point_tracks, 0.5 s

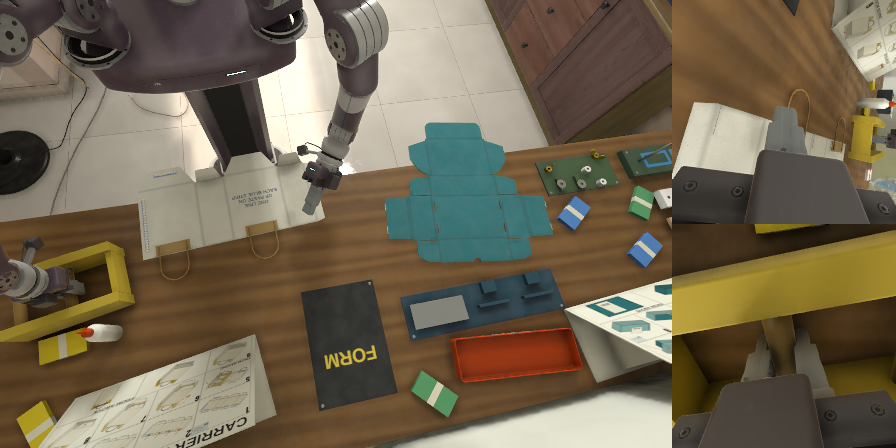R -654 166 815, -8 33 94, -93 32 -19, 23. L -73 -40 879, -40 87 27, -60 -2 -80, 0. Base. Camera 907, 8 -32 -94
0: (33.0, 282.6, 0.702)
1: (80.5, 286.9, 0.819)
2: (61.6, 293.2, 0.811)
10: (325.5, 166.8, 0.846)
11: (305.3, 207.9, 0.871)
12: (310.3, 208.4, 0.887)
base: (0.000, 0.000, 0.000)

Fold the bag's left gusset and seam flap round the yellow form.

0: (30.4, 266.5, 0.670)
1: (77.9, 273.6, 0.786)
2: (63.0, 279.8, 0.779)
10: (325.3, 166.7, 0.846)
11: (305.1, 207.9, 0.871)
12: (310.1, 208.4, 0.887)
